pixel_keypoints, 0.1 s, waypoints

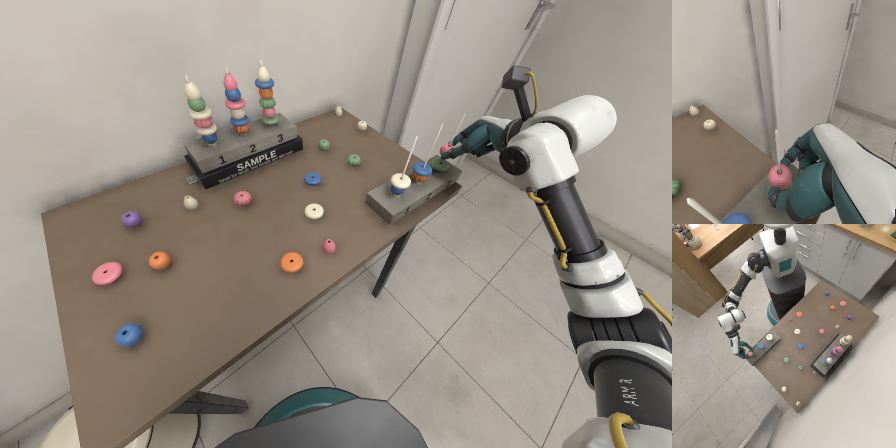R 256 -167 553, -58 25 77, 46 -68 57, 14, tips 15 27 124, 15 68 125, 7 45 63, -10 42 56, -22 41 51. Base. Head -14 37. Camera 409, 6 -61 -79

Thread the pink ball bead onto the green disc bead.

R664357534606402536608396521t500510498i501490498m500500500r500500500l500500500 B500500500
